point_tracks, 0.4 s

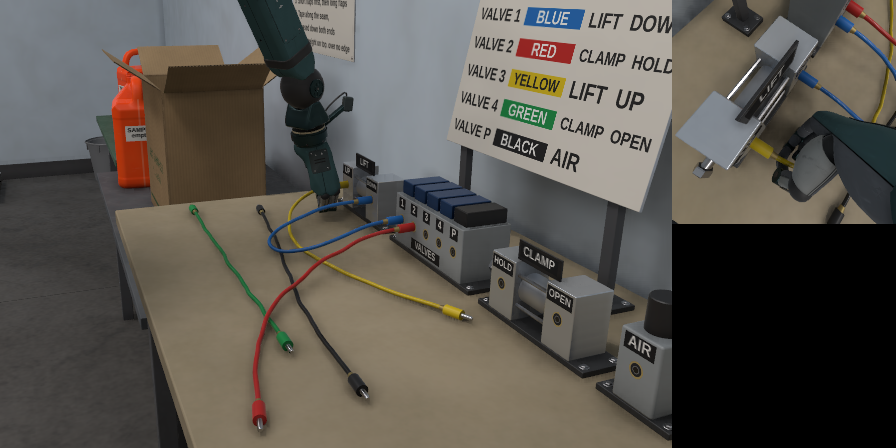R -23 -46 1341, -5 47 88, 28 86 -44, 0, tips 17 40 108, 19 50 109, 7 43 74. Base. Camera 406, 1 -95 -32
0: (325.6, 165.0, 1.235)
1: (321.8, 194.5, 1.346)
2: (324.6, 203.3, 1.337)
3: (0.017, 0.040, 0.108)
4: (0.019, 0.050, 0.109)
5: (0.007, 0.043, 0.074)
base: (0.000, 0.000, 0.000)

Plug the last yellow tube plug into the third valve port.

0: (306.8, 158.2, 1.216)
1: (302.8, 188.6, 1.326)
2: (305.8, 197.5, 1.318)
3: (0.018, 0.047, 0.106)
4: (0.020, 0.047, 0.107)
5: (0.007, 0.044, 0.074)
